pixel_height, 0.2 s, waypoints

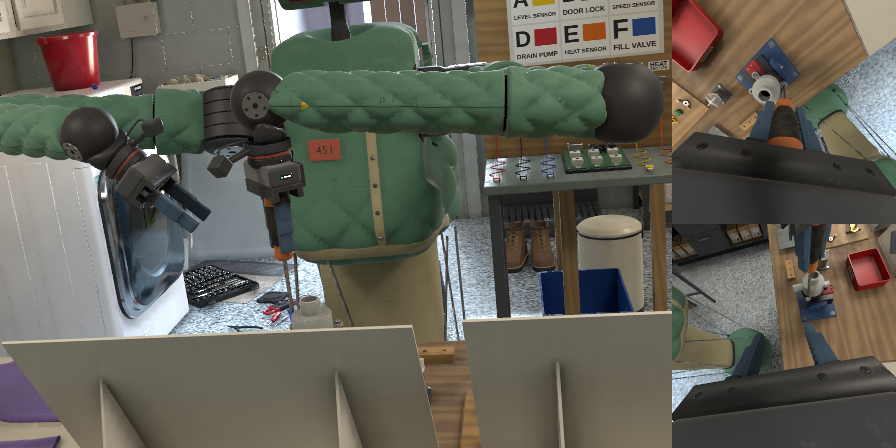R -262 341 1368, 71 70 -10, -14 0 -99, 55. L -125 369 1277, 0 100 -1, -43 1 90, 29. Camera 584, -3 27 96, 99 12 0

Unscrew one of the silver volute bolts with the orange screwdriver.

R195217243500500500500 L281242213500441501471
